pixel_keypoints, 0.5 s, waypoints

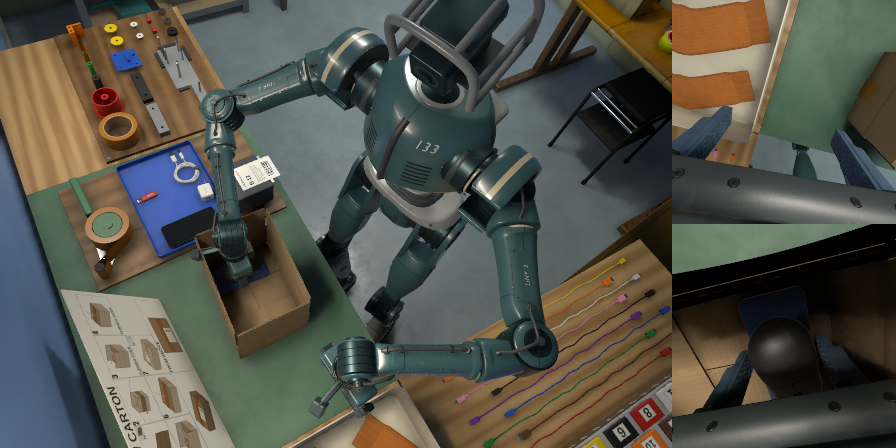R -257 122 1314, -12 48 87, -45 -81 38, 70. L 14 319 999, -10 48 87, -57 -75 35, 110. Base. Camera 1268, 11 -48 -87

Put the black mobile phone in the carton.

R396517436406574440392528442 L513719500488698500525782500 B500500500
